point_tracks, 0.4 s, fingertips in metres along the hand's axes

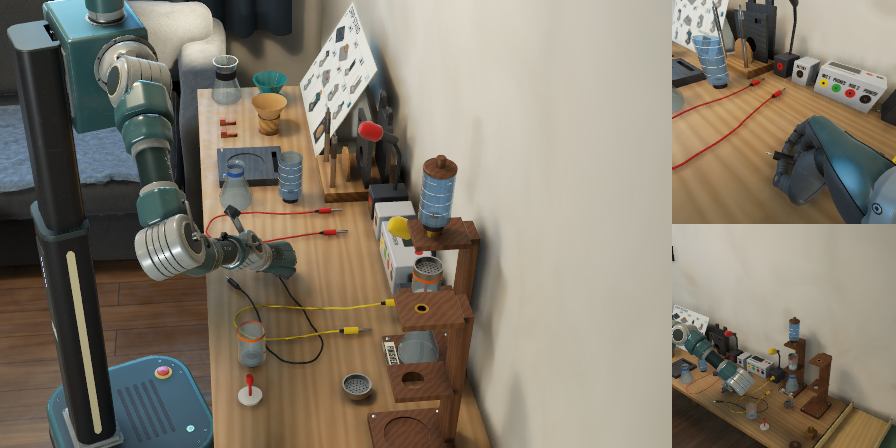R -148 98 2212, -22 42 88, 90 -26 36, 0, tips 18 34 106, 18 56 108, 7 43 67, -10 40 59, -21 40 54. Base. Camera 2175, 4 -80 -59
0: (279.0, 244.5, 2.107)
1: (265.8, 267.1, 2.209)
2: (274.0, 264.6, 2.216)
3 thumb: (0.018, 0.034, 0.106)
4 index: (0.018, 0.056, 0.108)
5 middle: (0.007, 0.043, 0.067)
6 ring: (-0.010, 0.040, 0.059)
7 little: (-0.021, 0.040, 0.054)
base: (0.000, 0.000, 0.000)

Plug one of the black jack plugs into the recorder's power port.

0: (285.8, 246.5, 2.094)
1: (279.6, 267.4, 2.202)
2: (288.6, 266.5, 2.204)
3 thumb: (0.018, 0.040, 0.103)
4 index: (0.020, 0.050, 0.105)
5 middle: (0.007, 0.044, 0.063)
6 ring: (-0.010, 0.042, 0.057)
7 little: (-0.021, 0.041, 0.051)
